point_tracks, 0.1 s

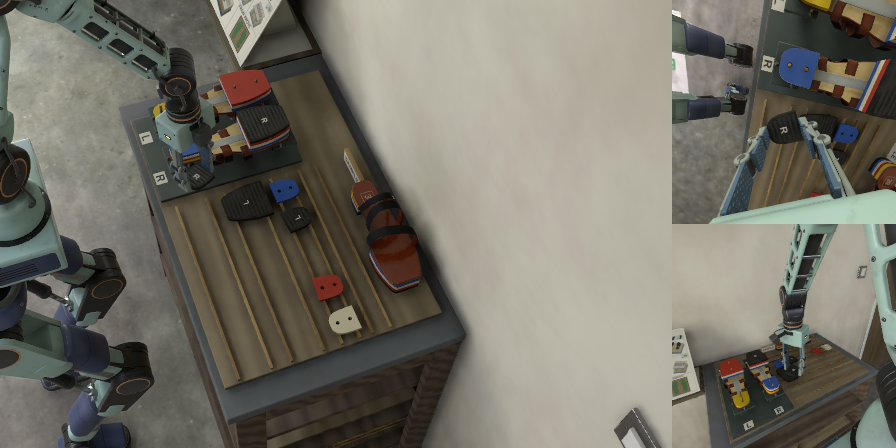R -280 -104 1791, -1 57 82, 64 -63 44, 51. Base. Camera 1612, 5 -53 -84
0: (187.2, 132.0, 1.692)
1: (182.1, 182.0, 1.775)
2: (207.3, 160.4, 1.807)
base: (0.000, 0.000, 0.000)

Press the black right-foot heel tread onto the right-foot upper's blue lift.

0: (179.8, 108.4, 1.711)
1: (171.2, 153.5, 1.802)
2: (200.2, 140.0, 1.823)
